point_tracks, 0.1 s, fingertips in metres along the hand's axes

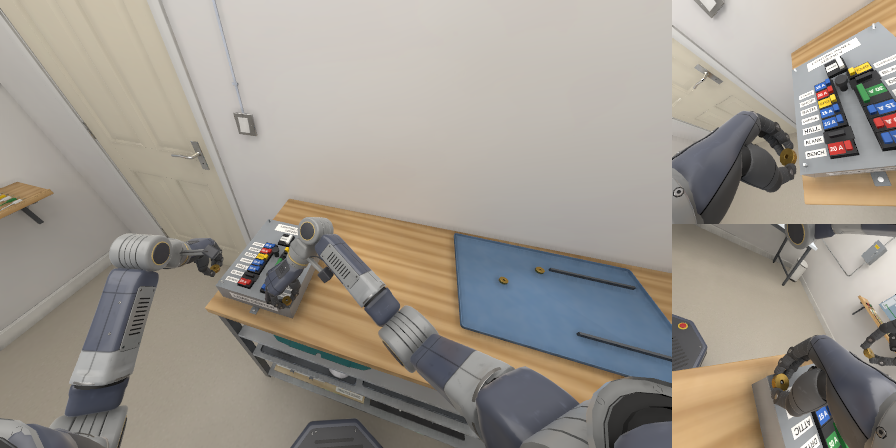R -139 215 633, 0 73 68, -86 34 -37, 17, tips 15 30 124, 24 60 125, 7 63 125, -9 41 63, -21 39 57. L -348 125 639, 0 73 68, 5 68 -73, 18, tips 14 -31 124, 24 -63 125, 6 -63 126, -10 -43 56, -22 -42 51. Base. Head -3 43. Camera 671, 0 -73 -68
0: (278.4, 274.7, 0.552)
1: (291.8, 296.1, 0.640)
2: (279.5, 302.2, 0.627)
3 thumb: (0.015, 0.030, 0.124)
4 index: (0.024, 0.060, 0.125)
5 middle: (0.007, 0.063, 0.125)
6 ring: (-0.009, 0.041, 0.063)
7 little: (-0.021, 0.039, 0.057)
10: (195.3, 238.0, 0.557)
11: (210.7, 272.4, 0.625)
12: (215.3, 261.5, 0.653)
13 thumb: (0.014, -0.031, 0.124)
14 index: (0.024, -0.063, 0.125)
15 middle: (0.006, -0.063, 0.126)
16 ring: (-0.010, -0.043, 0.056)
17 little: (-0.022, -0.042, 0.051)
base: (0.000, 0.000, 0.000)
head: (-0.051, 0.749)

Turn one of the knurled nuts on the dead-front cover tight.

0: (278.4, 274.6, 0.552)
1: (289.4, 297.8, 0.636)
2: (281.9, 300.4, 0.631)
3 thumb: (0.017, 0.053, 0.116)
4 index: (0.022, 0.050, 0.121)
5 middle: (0.006, 0.051, 0.120)
6 ring: (-0.009, 0.041, 0.061)
7 little: (-0.020, 0.040, 0.055)
10: (195.3, 238.0, 0.557)
11: (211.7, 270.1, 0.631)
12: (214.4, 263.6, 0.647)
13 thumb: (0.015, -0.042, 0.121)
14 index: (0.023, -0.056, 0.123)
15 middle: (0.006, -0.058, 0.124)
16 ring: (-0.010, -0.042, 0.056)
